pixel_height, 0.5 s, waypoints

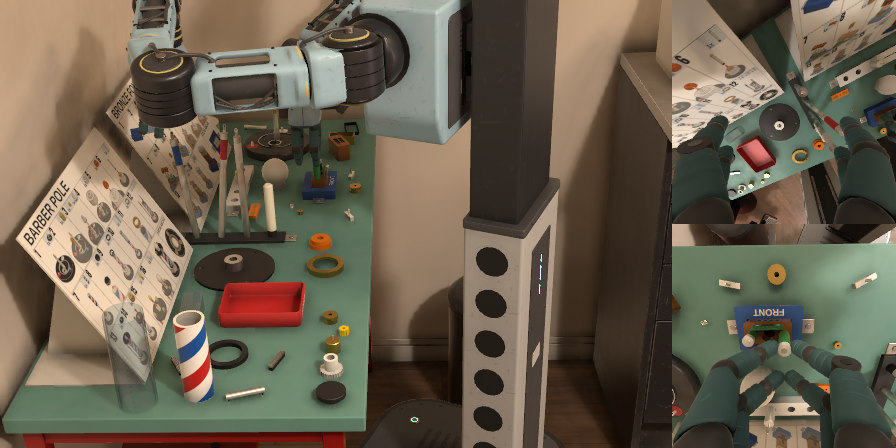R -100 821 1858, 0 100 0, -5 0 -100, 10, tips 19 -12 131, 19 14 131, -19 8 130, -19 -7 129. L -320 624 1622, 0 100 0, 54 0 84, 112, tips 19 66 131, 19 -66 131, -19 -66 131, -19 66 131. Base. Camera 906, -2 47 88, 100 5 0

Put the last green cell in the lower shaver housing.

R308166063500500500490t500502499i500495498m500499500r500501500 L175116282i500500500r500500500
